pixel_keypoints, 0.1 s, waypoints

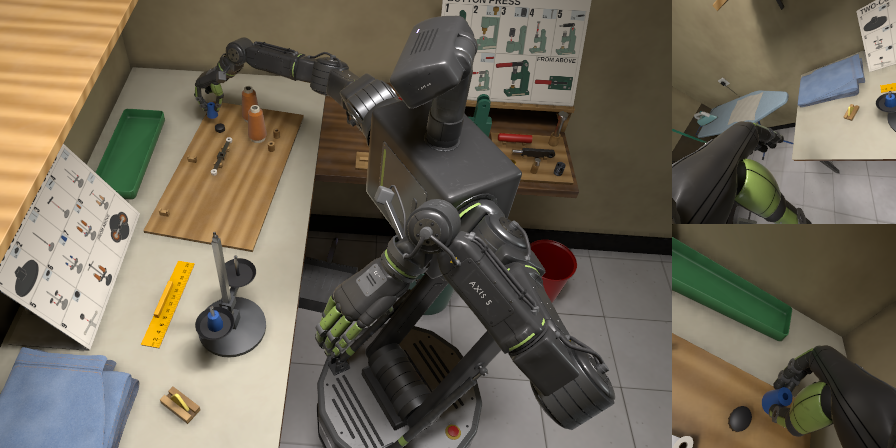R -376 -355 1939, -3 71 71, -96 -21 17, 19, tips 15 30 125, 23 62 126, 6 65 126, -10 41 58, -21 41 53. L 31 154 1013, -2 65 76, 89 -33 31, 96, tips 15 12 123, 21 -106 124, 4 -106 125, -13 -107 122, -28 -104 102. Base. Camera 1311, 2 -66 -75

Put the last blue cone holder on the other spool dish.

R366289469375343472366342469t501511497i499496499m500494498r500500499l500501499 L522578500550625500486666499 B500500500
